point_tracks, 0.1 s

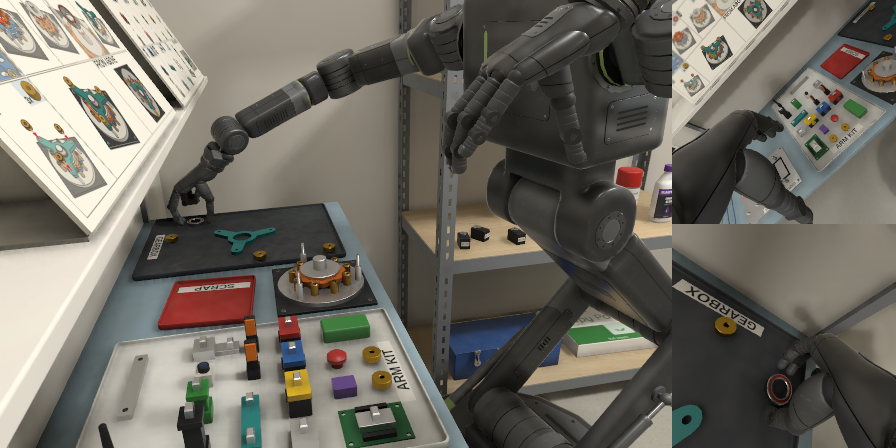R -340 -13 1226, 4 93 38, -100 5 -2, 49, tips 15 15 124, 24 79 125, 6 79 125, -10 40 66, -21 39 59. L 176 -69 500, 5 92 38, 100 -4 -4, 96, tips 15 12 123, 21 -106 124, 4 -106 125, -13 -107 122, -28 -104 102. Base. Camera 1185, -4 -93 -38
0: (186.4, 169.8, 1.181)
1: (208.4, 217.0, 1.227)
2: (179.4, 218.6, 1.226)
3: (0.015, 0.015, 0.124)
4: (0.024, 0.079, 0.125)
5: (0.006, 0.079, 0.125)
6: (-0.010, 0.040, 0.066)
7: (-0.021, 0.039, 0.059)
10: (525.5, 22.3, 0.455)
11: (574.3, 150.8, 0.498)
12: (454.8, 155.6, 0.503)
13: (0.015, 0.012, 0.123)
14: (0.021, -0.106, 0.124)
15: (0.004, -0.106, 0.125)
16: (-0.013, -0.107, 0.122)
17: (-0.028, -0.104, 0.102)
base: (0.000, 0.000, 0.000)

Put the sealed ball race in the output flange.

0: (187.1, 170.7, 1.182)
1: (208.9, 217.9, 1.229)
2: (180.2, 219.4, 1.227)
7: (-0.021, 0.039, 0.060)
10: (526.2, 22.2, 0.455)
11: (575.0, 150.7, 0.498)
12: (455.5, 155.6, 0.503)
